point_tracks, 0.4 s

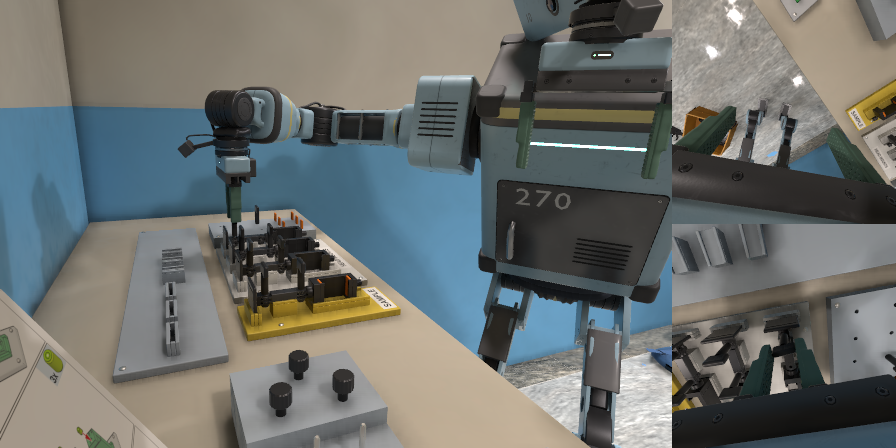R -209 -20 863, -3 96 27, -41 -25 88, 27. L 270 -68 462, -2 96 27, -87 -15 47, 110. Base. Camera 300, 2 -96 -27
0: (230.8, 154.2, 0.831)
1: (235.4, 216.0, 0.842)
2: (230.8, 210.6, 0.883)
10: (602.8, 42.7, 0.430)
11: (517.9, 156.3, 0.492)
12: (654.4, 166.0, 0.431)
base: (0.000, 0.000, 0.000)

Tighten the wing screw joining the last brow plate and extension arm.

0: (230.9, 154.3, 0.831)
1: (229.4, 214.3, 0.854)
2: (236.1, 212.4, 0.872)
10: (602.7, 42.5, 0.430)
11: (517.9, 156.1, 0.492)
12: (654.4, 165.8, 0.431)
